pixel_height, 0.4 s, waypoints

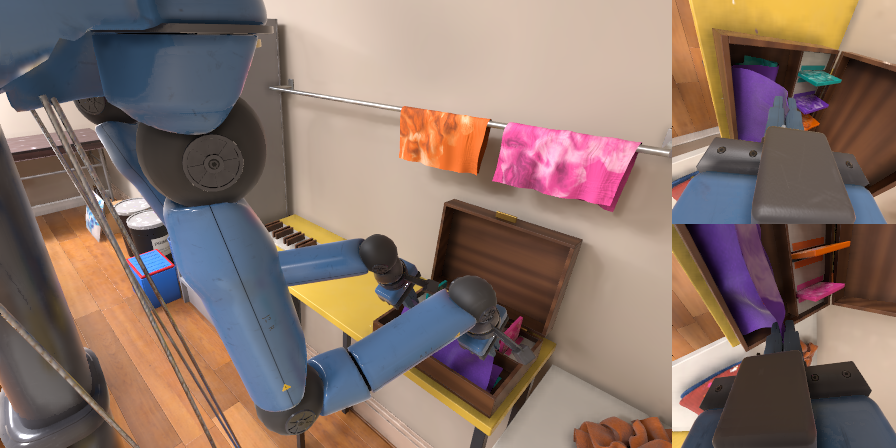R 315 566 594, 42 82 39, 60 -57 56, 6. L 179 567 740, 42 82 39, 60 -58 56, 6. Base. Camera 693, 0 44 90, 100 -1 0

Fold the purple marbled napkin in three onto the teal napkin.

R495346104500500500501 L417303103500500500494 B500500500
